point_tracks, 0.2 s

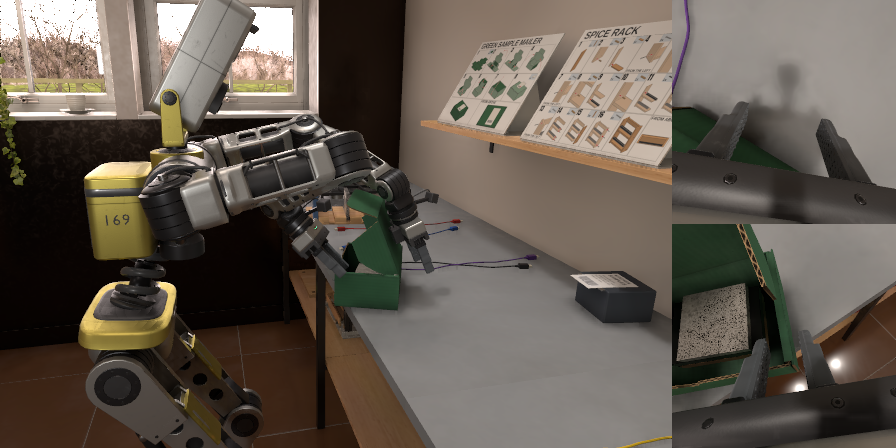R 11 100 1148, 69 72 9, -16 27 -95, 31. L 209 91 1223, 39 86 34, 21 28 -94, 70. Base. Camera 511, 1 -96 -28
0: (303.1, 229.5, 1.138)
1: (341.7, 263.5, 1.172)
2: (338.3, 271.4, 1.124)
10: (404.7, 217.7, 1.182)
11: (428.6, 267.3, 1.181)
12: (415.0, 254.3, 1.265)
base: (0.000, 0.000, 0.000)

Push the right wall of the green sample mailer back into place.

0: (309.6, 235.8, 1.139)
1: (348.0, 269.6, 1.174)
2: (344.9, 277.8, 1.126)
10: (404.5, 217.8, 1.183)
11: (428.6, 267.3, 1.181)
12: (415.0, 254.3, 1.265)
